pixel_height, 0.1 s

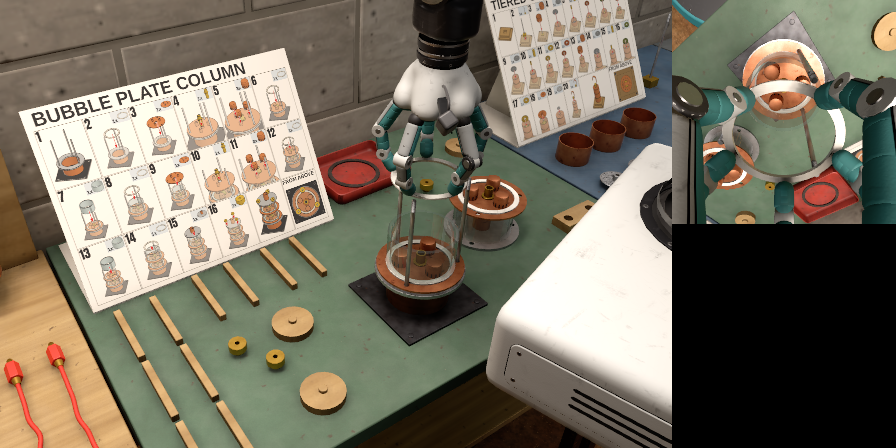R 124 452 728, 0 100 0, -56 0 83, 82, tips 0 -47 146, 47 -16 147, 30 40 146, -29 40 146, -47 -16 147. Base. Camera 679, 0 60 80, 100 0 0

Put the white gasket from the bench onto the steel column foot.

R428172218500500500486t500503500i493503499m496495499r505494499l507503499
